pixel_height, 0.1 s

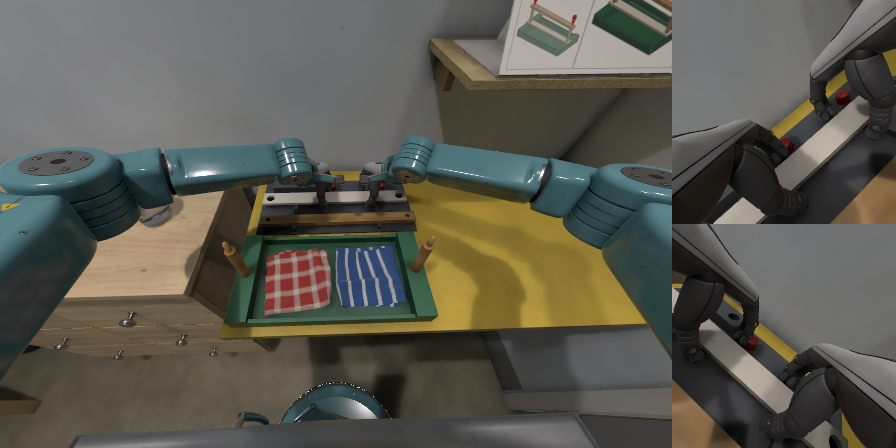R 85 449 451, -17 99 -2, -14 0 99, 53, tips 15 13 125, 21 81 125, 4 81 126. L -28 449 448, 17 99 -1, -8 0 -100, 53, tips 15 -13 124, 21 -81 125, 5 -81 125. Base. Head -2 52. Camera 477, 0 79 62, 100 0 0

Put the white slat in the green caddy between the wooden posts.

R365195028500500500496t500503500i500497500m500497500 L325196027500500500497t500497500i500503500m499502500 B500500500 E500499
